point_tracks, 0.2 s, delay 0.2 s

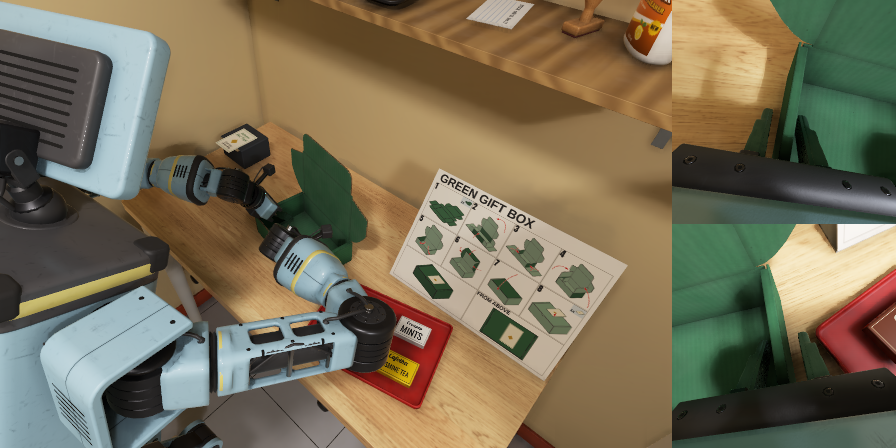R -20 105 1104, 49 30 82, 58 59 -56, 35. L -151 -32 1234, 50 29 82, 57 59 -56, 29. Base. Camera 902, 0 -69 -72
0: (301.3, 252.7, 1.006)
1: (321.1, 257.0, 1.120)
2: (333.4, 270.9, 1.089)
10: (255.2, 197.5, 1.137)
11: (286.6, 216.8, 1.221)
12: (278.0, 207.0, 1.248)
base: (0.000, 0.000, 0.000)

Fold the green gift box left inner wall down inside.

0: (302.0, 251.1, 1.003)
1: (321.2, 256.5, 1.117)
2: (333.5, 270.4, 1.086)
10: (254.5, 194.8, 1.130)
11: (286.7, 214.6, 1.213)
12: (276.8, 203.4, 1.244)
